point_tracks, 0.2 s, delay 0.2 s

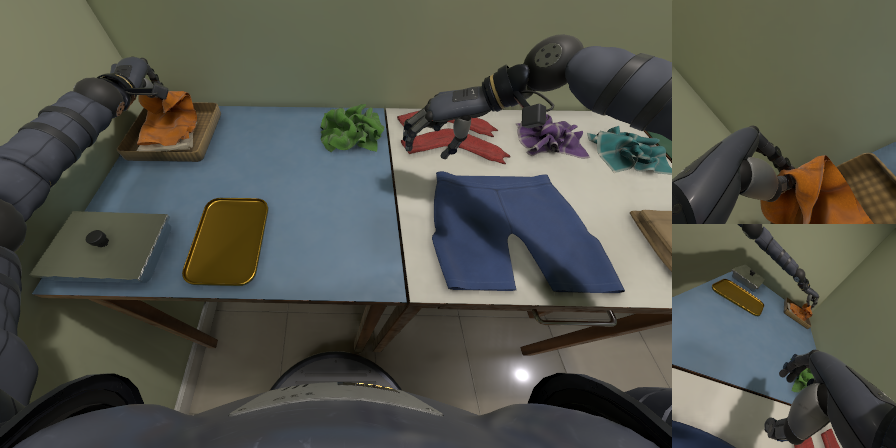R 191 -158 568, -13 50 85, -96 -29 2, 60, tips 15 9 124, 24 84 125, 7 84 126, -10 40 66, -21 39 59. L -462 -351 715, -7 -3 100, 11 99 4, 0, tips 13 -35 125, 21 -48 125, 8 -50 126, -10 -43 56, -22 -42 51. Base. Head 0 57. Camera 515, 0 -54 -84
0: (456.6, 94.7, 0.465)
1: (445.6, 152.6, 0.567)
2: (408.4, 141.6, 0.569)
3: (0.015, 0.009, 0.124)
4: (0.024, 0.084, 0.125)
5: (0.007, 0.084, 0.126)
6: (-0.010, 0.040, 0.066)
7: (-0.021, 0.039, 0.059)
10: (126.5, 63.4, 0.595)
11: (158.8, 92.4, 0.715)
12: (157.8, 84.6, 0.715)
13: (0.013, -0.035, 0.125)
14: (0.021, -0.048, 0.125)
15: (0.008, -0.050, 0.126)
16: (-0.010, -0.043, 0.056)
17: (-0.022, -0.042, 0.051)
base: (0.000, 0.000, 0.000)
head: (-0.001, 1.000)

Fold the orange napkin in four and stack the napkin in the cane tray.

0: (456.8, 94.8, 0.465)
1: (445.7, 152.6, 0.567)
2: (408.5, 141.7, 0.568)
6: (-0.010, 0.041, 0.066)
7: (-0.021, 0.040, 0.058)
10: (131.7, 70.1, 0.611)
11: (162.3, 95.6, 0.731)
12: (161.2, 87.9, 0.730)
13: (0.017, -0.063, 0.115)
14: (0.019, -0.036, 0.120)
15: (0.005, -0.038, 0.119)
17: (-0.021, -0.042, 0.051)
